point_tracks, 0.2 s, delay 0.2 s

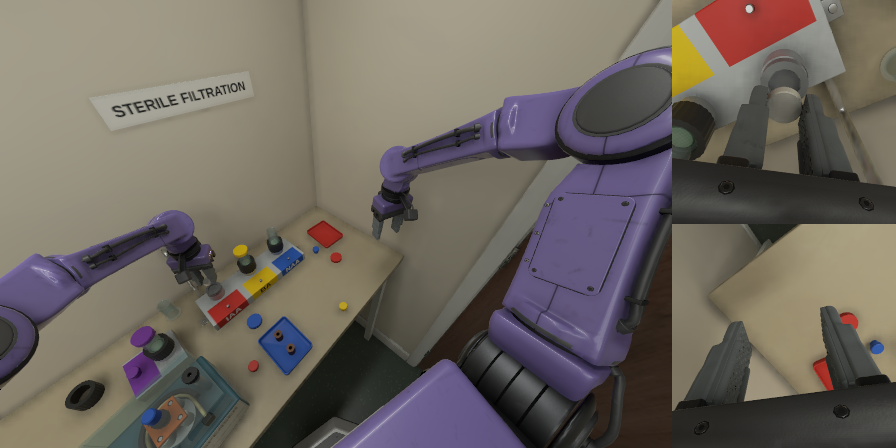R 147 18 656, 0 73 69, -90 29 -31, 56. L -382 162 662, 0 72 69, -98 14 -15, 27. Base. Camera 695, 0 -73 -69
0: (392.4, 196.0, 0.574)
1: (395.7, 225.4, 0.668)
2: (374.1, 233.1, 0.644)
10: (187.2, 252.0, 0.579)
11: (197.3, 279.3, 0.658)
12: (214.1, 276.5, 0.665)
base: (0.000, 0.000, 0.000)

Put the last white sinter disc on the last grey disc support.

0: (392.5, 196.0, 0.574)
1: (395.7, 225.4, 0.668)
2: (374.1, 233.1, 0.644)
10: (192.8, 258.9, 0.601)
11: (202.7, 284.3, 0.681)
12: (217.4, 281.8, 0.687)
